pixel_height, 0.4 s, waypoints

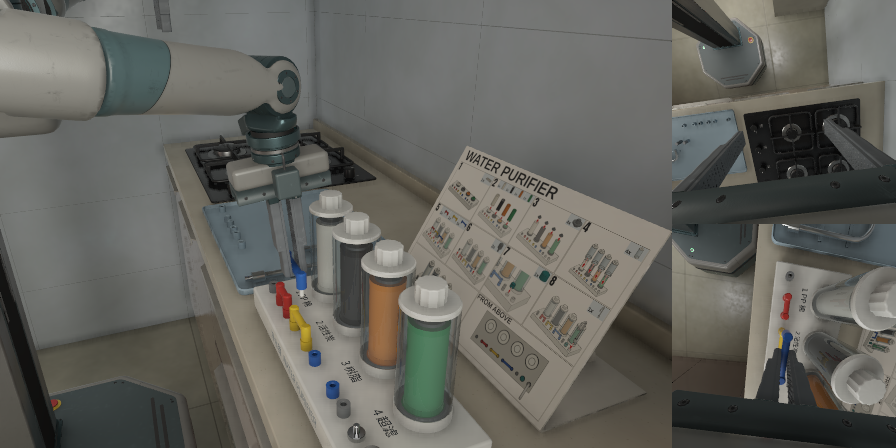R -66 362 673, 9 100 4, 93 -10 36, 10. L -472 80 1529, 0 100 0, -38 0 93, 128. Base. Camera 532, 0 40 91, 100 1 0

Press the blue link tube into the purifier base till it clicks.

R315300165499500500490 L163025452500500500500 B500500500
